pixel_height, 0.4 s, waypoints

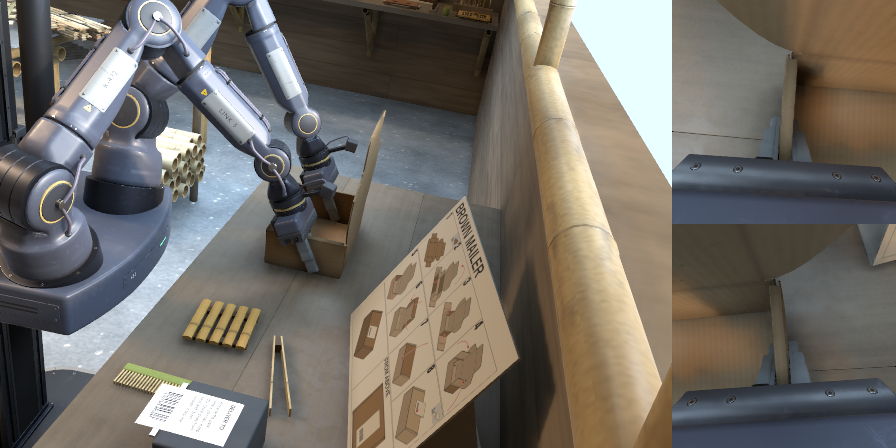R 45 671 1136, 44 89 -8, -20 1 -98, 11. L 88 670 1366, 44 89 -9, -20 0 -98, 9. Base. Camera 691, 6 45 89, 99 -13 0

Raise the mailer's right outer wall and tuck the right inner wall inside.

R312263020499500498498 L334213020500500499497 B500500500
